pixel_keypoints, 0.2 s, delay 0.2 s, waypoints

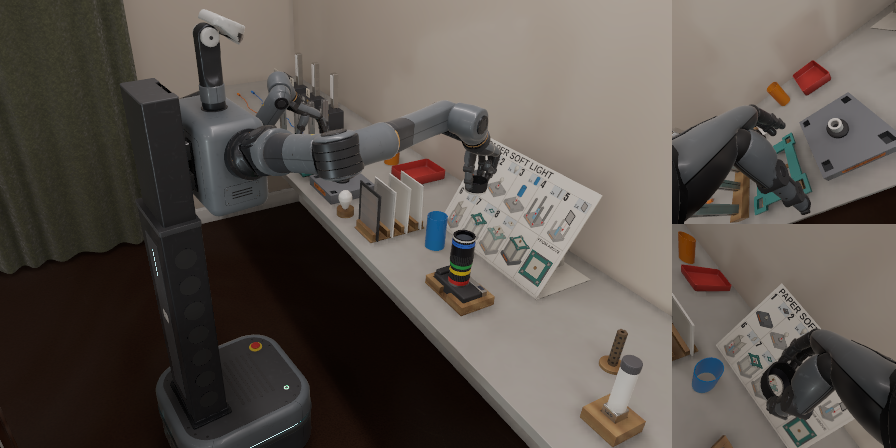R 361 -113 1464, 1 86 52, 67 -38 63, 50, tips 16 12 124, 26 78 125, 6 79 125, -13 42 56. L -83 -292 1933, 0 86 51, -84 28 -47, 96, tips 17 13 122, 29 -106 123, 6 -107 125, -18 -107 121. Base. Camera 902, 0 -86 -51

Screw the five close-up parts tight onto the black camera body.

R649387449647463449639447453t501521497i499490499m500489498r500500500 L474320500 B500500500
